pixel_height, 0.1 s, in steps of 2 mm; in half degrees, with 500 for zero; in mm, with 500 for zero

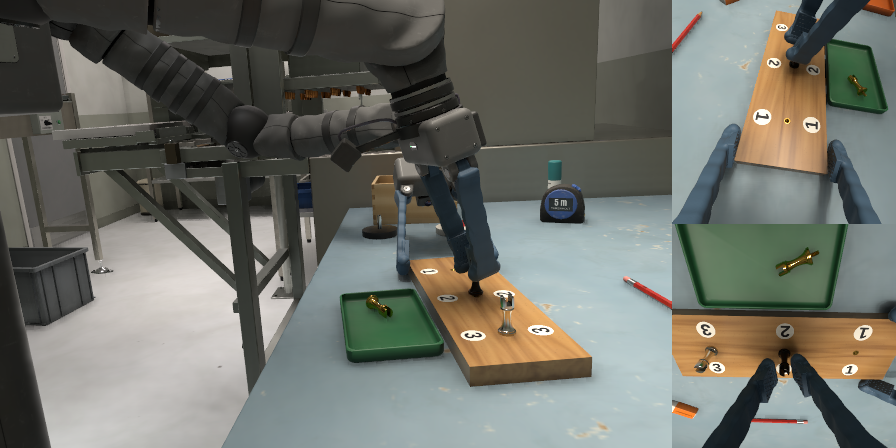R 137 171 534, 28 96 2, -22 5 98, 18. L 133 207 667, 2 71 -71, -100 0 -4, 100. Camera 1009, -2 22 98, 100 7 0

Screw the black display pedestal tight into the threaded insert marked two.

R474260419479430499500 L445258401500500500491
